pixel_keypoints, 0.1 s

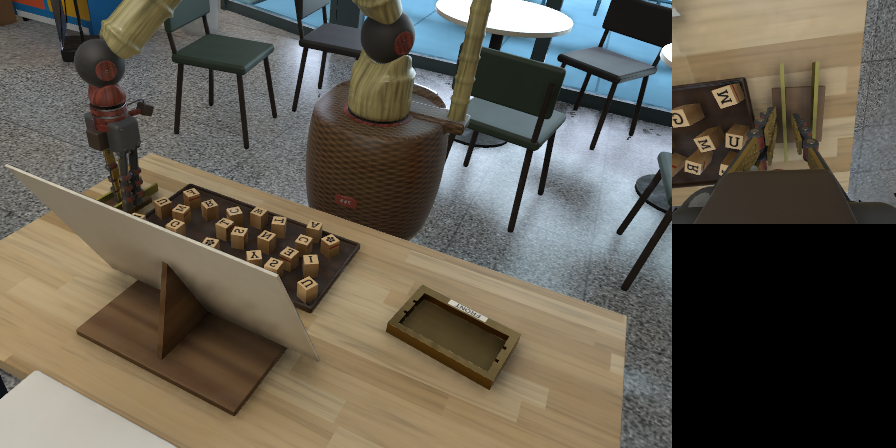R -432 -57 1102, -7 81 59, -86 -35 37, 24. Base. Camera 668, 7 -81 -59

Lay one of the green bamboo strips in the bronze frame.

R279379500293459504286455496
